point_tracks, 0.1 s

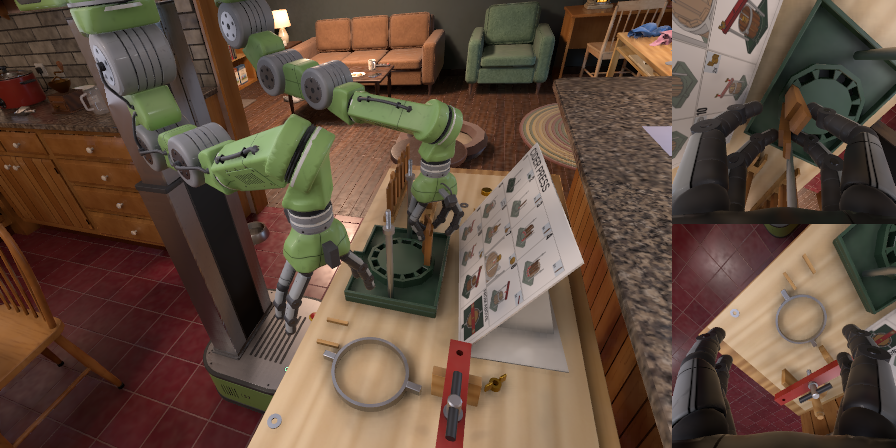R -16 118 593, 11 81 58, 84 -39 38, 126, tips 18 -74 147, 18 74 147, -18 74 147, -18 -74 147. L 223 11 855, 11 81 58, -98 19 -8, 48, tips 18 32 147, 18 -32 147, -18 -13 147, -18 15 147. Base. Camera 668, -11 -81 -58
0: (314.6, 237.9, 0.523)
1: (284.6, 318.2, 0.565)
2: (361.7, 276.2, 0.621)
3: (0.018, -0.074, 0.147)
4: (0.018, 0.074, 0.147)
5: (-0.018, 0.074, 0.147)
6: (-0.018, -0.074, 0.147)
10: (433.3, 182.6, 0.785)
11: (417.1, 230.4, 0.852)
12: (444.9, 224.9, 0.857)
13: (0.018, 0.032, 0.147)
14: (0.018, -0.032, 0.147)
15: (-0.018, -0.013, 0.147)
16: (-0.018, 0.015, 0.147)
base: (0.000, 0.000, 0.000)

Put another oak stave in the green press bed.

0: (314.6, 237.9, 0.523)
1: (284.6, 318.2, 0.565)
2: (361.8, 276.2, 0.621)
10: (434.0, 172.7, 0.772)
11: (416.3, 222.3, 0.838)
12: (447.0, 216.3, 0.844)
13: (0.018, 0.034, 0.147)
14: (0.018, -0.034, 0.147)
15: (-0.018, -0.016, 0.147)
16: (-0.018, 0.016, 0.146)
